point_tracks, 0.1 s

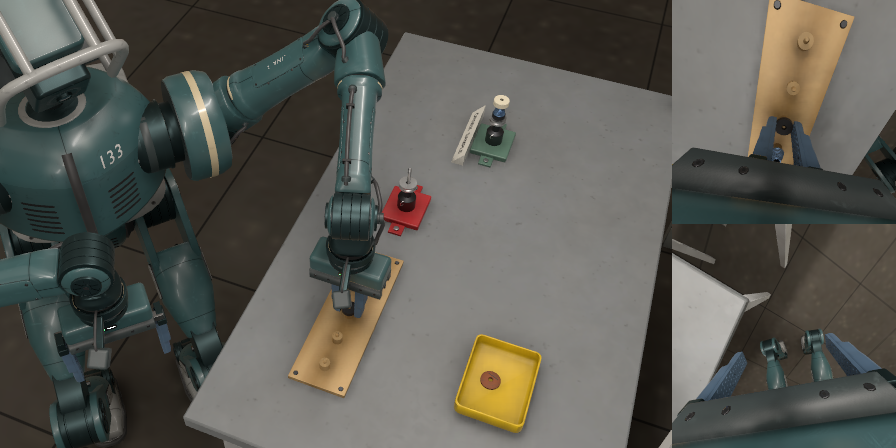R -296 184 1102, -1 65 76, -92 29 -25, 110. L 21 126 1230, 0 65 76, -93 -28 24, 22. Base. Camera 1046, 0 -65 -76
0: (102.3, 306.3, 1.011)
1: (166.9, 340.8, 1.118)
2: (73.7, 371.8, 1.085)
10: (349.5, 256.3, 1.138)
11: (335.9, 300.0, 1.235)
12: (361.2, 308.5, 1.225)
base: (0.000, 0.000, 0.000)

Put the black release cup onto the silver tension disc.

10: (350.5, 245.9, 1.124)
11: (343.3, 293.2, 1.218)
12: (355.5, 297.2, 1.213)
